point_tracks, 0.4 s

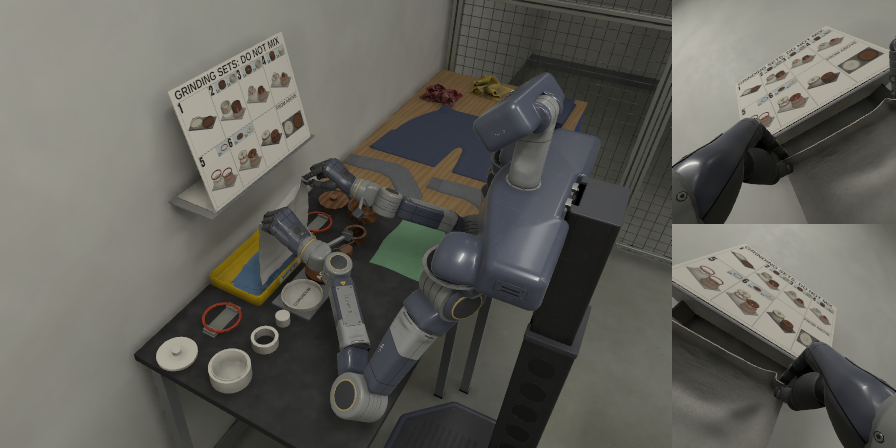R -82 -126 1565, -85 9 52, -35 -84 -42, 0, tips 14 39 125, 17 51 126, 6 45 63, -10 43 56, -22 42 51. L -172 -9 1418, -70 -7 71, 35 84 42, 0, tips 13 -40 125, 17 -52 126, 7 -45 63, -10 -43 56, -22 -42 51. Base. Camera 1170, 1 -78 -63
0: (342.5, 171.9, 1.503)
1: (307.0, 181.0, 1.569)
2: (304.4, 174.8, 1.560)
3: (0.014, 0.039, 0.125)
4: (0.017, 0.051, 0.126)
5: (0.006, 0.045, 0.063)
6: (-0.010, 0.043, 0.056)
7: (-0.022, 0.042, 0.051)
10: (298.0, 222.7, 1.333)
11: (268.6, 222.9, 1.422)
12: (265.5, 216.2, 1.414)
13: (0.013, -0.040, 0.125)
14: (0.017, -0.052, 0.126)
15: (0.007, -0.045, 0.063)
16: (-0.010, -0.043, 0.056)
17: (-0.022, -0.042, 0.051)
base: (0.000, 0.000, 0.000)

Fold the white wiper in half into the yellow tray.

0: (332.5, 173.9, 1.525)
1: (296.3, 179.5, 1.586)
2: (294.2, 173.3, 1.577)
3: (0.015, 0.052, 0.120)
4: (0.018, 0.041, 0.122)
7: (-0.021, 0.041, 0.051)
10: (289.0, 224.6, 1.352)
11: (258.8, 221.1, 1.438)
12: (256.2, 214.5, 1.428)
13: (0.016, -0.053, 0.121)
14: (0.018, -0.039, 0.121)
16: (-0.010, -0.044, 0.056)
17: (-0.021, -0.041, 0.051)
